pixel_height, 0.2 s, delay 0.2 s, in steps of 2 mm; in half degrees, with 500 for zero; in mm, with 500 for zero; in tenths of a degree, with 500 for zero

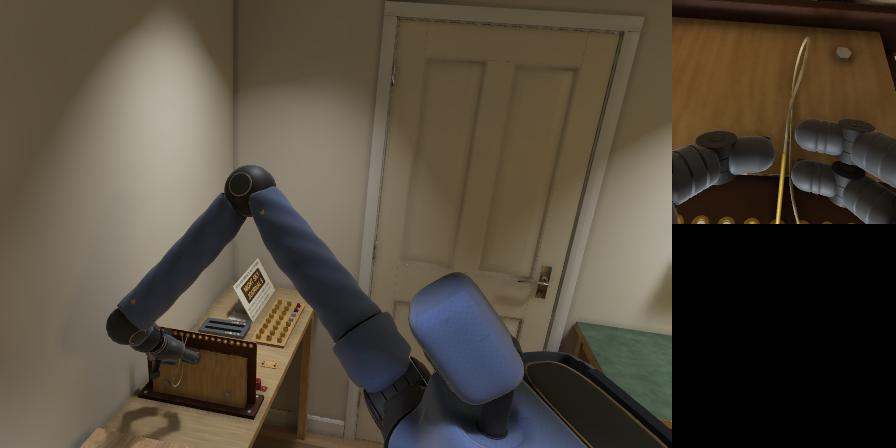R -398 899 1256, 12 72 68, -98 0 18, 11, tips 0 -18 159, 15 16 160, -15 16 160. Base. Camera 1073, 2 33 94, 100 -7 0

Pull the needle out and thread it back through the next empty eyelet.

R180357087500500500489t500506500i500492500m500492500 B500500500
